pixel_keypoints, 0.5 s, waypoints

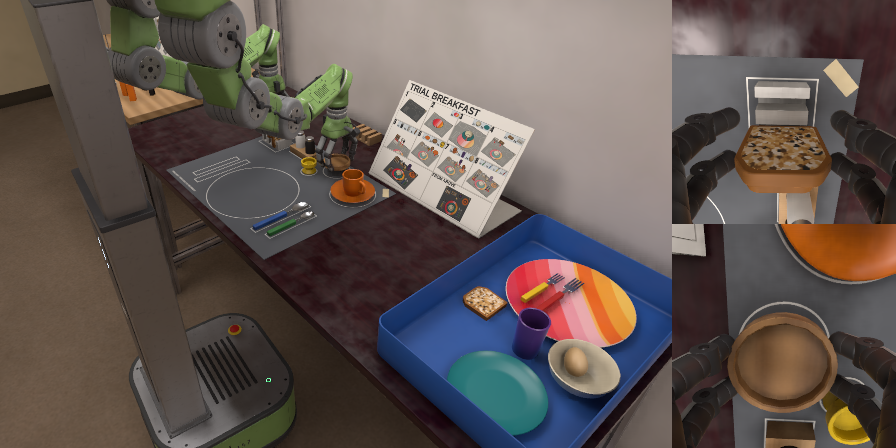R 3 -197 1569, 0 80 60, -71 43 -56, 68, tips 18 -43 147, 18 41 147, -18 42 146, -18 -44 146. L -211 -358 1703, 1 80 60, 77 -39 51, 66, tips 18 41 146, 18 -41 147, -18 -44 146, -18 44 146. Base. Camera 823, 0 -80 -60

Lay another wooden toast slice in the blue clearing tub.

R507304449516357450498369453t500508500i500483498m500484498r500520498 L440253456456302460431314456t500500500i500499500m500507500r500494500 B500500500
